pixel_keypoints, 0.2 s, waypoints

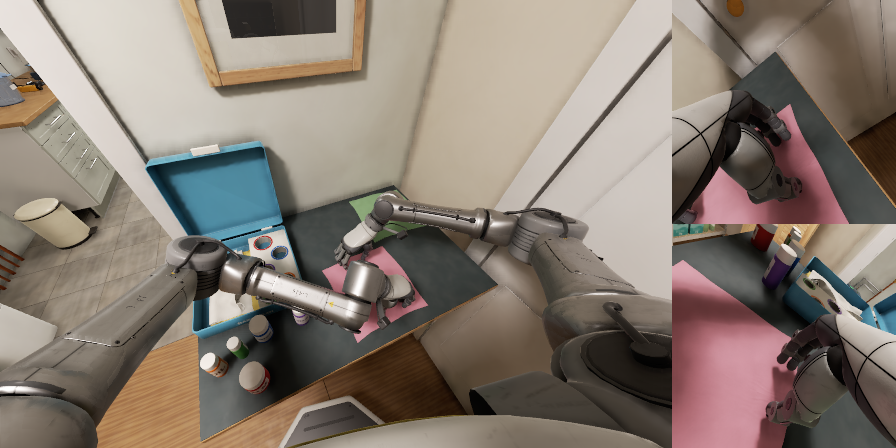R 64 127 760, -1 70 72, -91 28 -29, 52, tips 13 17 134, 25 85 136, 7 84 135, -11 85 131. L 168 239 651, 2 69 72, -91 31 -27, 51, tips 13 -17 134, 25 -84 136, 7 -85 136, -12 -85 131. Base. Head -12 46. Camera 662, 0 -69 -72

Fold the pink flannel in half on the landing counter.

R520521505526551503510559507t500500500i500500500m500500500r500500500 L564592505t500500500i500500500m500500500r500500500 B500500500
